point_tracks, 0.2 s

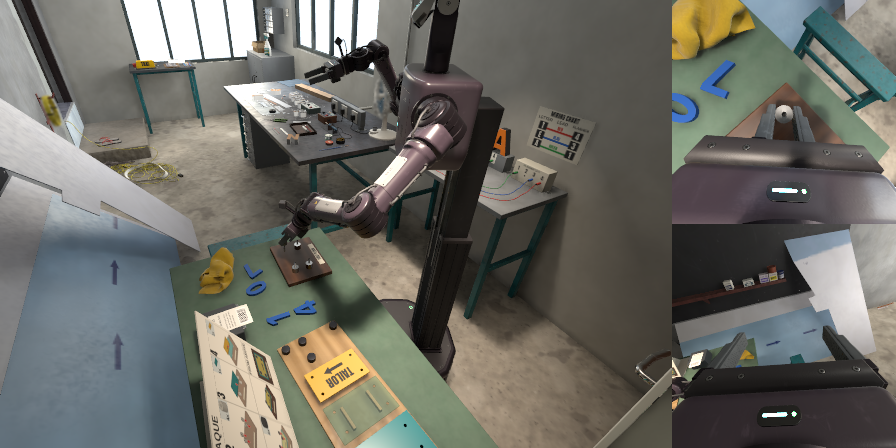R -101 -561 1320, -94 35 -2, -22 -54 81, 110. L -199 61 1313, -55 55 63, 37 -52 77, 24. Base. Camera 878, 2 -82 -57
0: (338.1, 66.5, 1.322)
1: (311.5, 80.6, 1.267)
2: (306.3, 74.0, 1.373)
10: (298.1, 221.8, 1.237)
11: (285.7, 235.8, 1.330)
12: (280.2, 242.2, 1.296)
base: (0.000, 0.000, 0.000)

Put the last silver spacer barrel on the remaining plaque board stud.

0: (338.0, 66.5, 1.322)
1: (311.5, 80.6, 1.267)
2: (306.3, 74.0, 1.373)
10: (298.0, 222.3, 1.239)
11: (285.0, 237.1, 1.328)
12: (280.8, 242.0, 1.302)
